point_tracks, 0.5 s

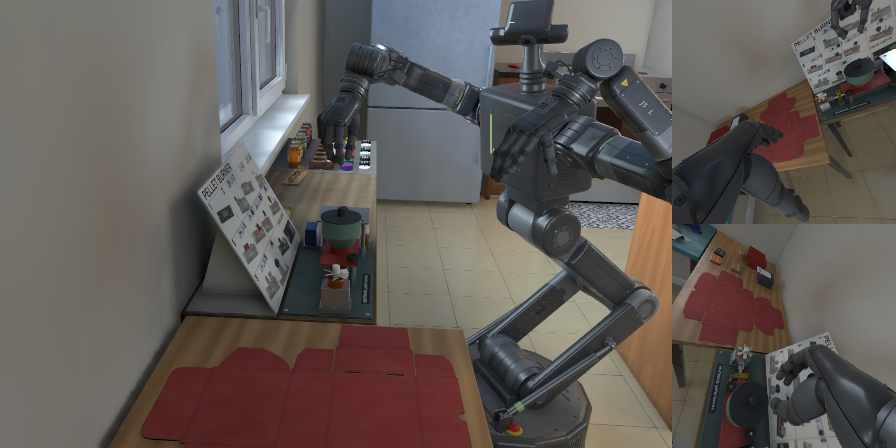R 15 -150 1323, -1 94 35, -56 28 -78, 25, tips 15 27 125, 24 67 126, 6 66 125, -10 40 66, -21 39 60. L 344 -97 1092, -2 93 36, 96 -8 27, 96, tips 15 12 123, 21 -106 124, 4 -106 125, -13 -107 122, -28 -104 102. Base. Camera 630, 2 -93 -36
0: (342.7, 100.7, 1.281)
1: (347.4, 153.5, 1.340)
2: (336.4, 157.4, 1.305)
3: (0.015, 0.027, 0.125)
4: (0.024, 0.067, 0.126)
5: (0.006, 0.066, 0.125)
6: (-0.010, 0.040, 0.066)
7: (-0.021, 0.039, 0.060)
10: (532.7, 104.2, 1.049)
11: (550.8, 168.3, 1.108)
12: (495.3, 172.1, 1.077)
13: (0.015, 0.012, 0.123)
14: (0.021, -0.106, 0.124)
15: (0.004, -0.106, 0.125)
16: (-0.013, -0.107, 0.122)
17: (-0.028, -0.104, 0.102)
base: (0.000, 0.000, 0.000)

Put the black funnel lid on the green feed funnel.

done
